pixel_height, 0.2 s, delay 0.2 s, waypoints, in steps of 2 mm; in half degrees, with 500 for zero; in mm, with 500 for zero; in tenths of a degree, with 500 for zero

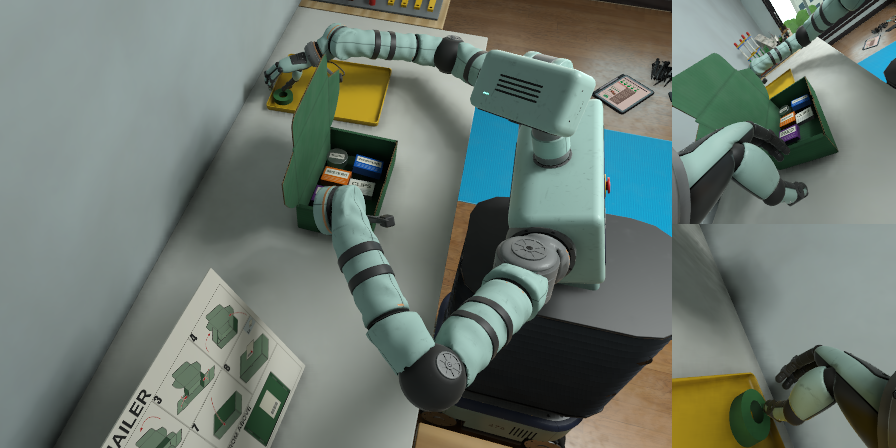R -146 963 1169, -47 88 2, -85 -45 -29, 25, tips 13 21 104, 18 58 105, 4 58 105. L 23 870 648, 9 100 1, 16 0 -99, 40, tips 13 -13 104, 17 -66 105, 3 -66 105. Base. Camera 1812, 1 80 60, 100 -1 0

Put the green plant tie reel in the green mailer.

R277092414500500501499t500500500i500500500 L344224471500501500499t500500500i500500500m500500500 B501500500
